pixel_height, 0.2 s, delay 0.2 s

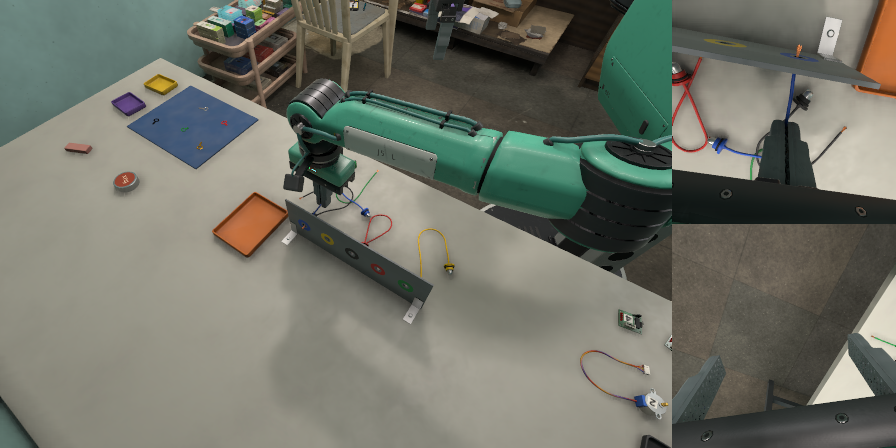R 201 364 716, 0 100 0, -3 0 -100, 110. L -32 525 419, -1 100 1, -82 -1 58, 1. Camera 589, -1 82 57, 100 1 0

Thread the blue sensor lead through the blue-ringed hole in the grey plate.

R434036225 L316204067500500500499
